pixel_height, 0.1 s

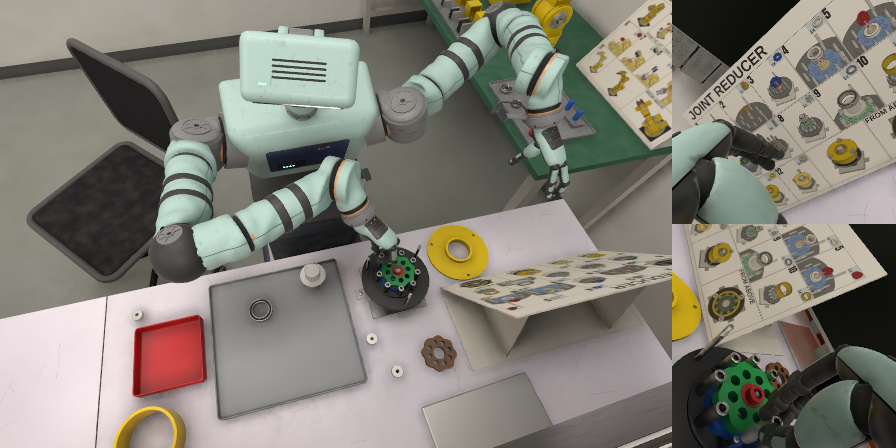R 98 689 330, 4 100 -8, 77 -8 -63, 2, tips 13 31 104, 21 44 105, 6 47 106. L 400 590 456, 0 100 0, -56 0 83, 81, tips 13 10 103, 18 -89 104, 3 -90 105. Base. Camera 832, 0 86 50, 100 -1 0

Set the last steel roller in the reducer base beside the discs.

R380253140499500500498t501512496i498493497m500492496 L531176242 B500500500
